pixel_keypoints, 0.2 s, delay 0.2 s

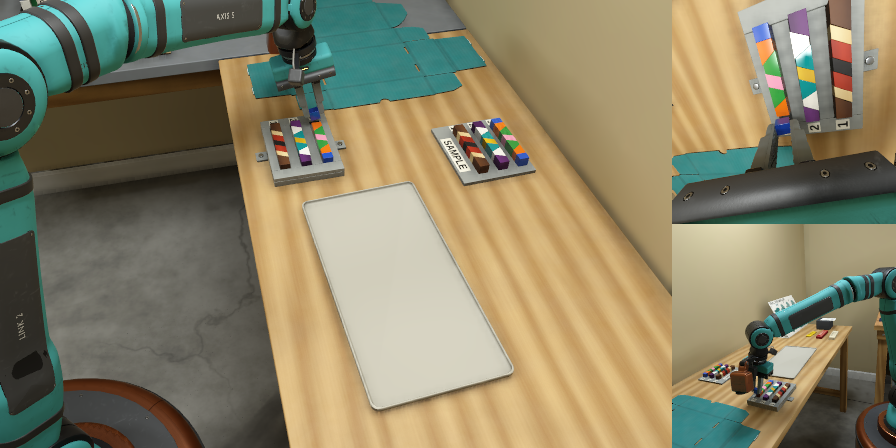R -45 -227 1179, 17 65 74, -96 28 -3, 18. Camera 758, 0 -69 -73

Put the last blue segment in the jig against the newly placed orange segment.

R463249502484323502468330502
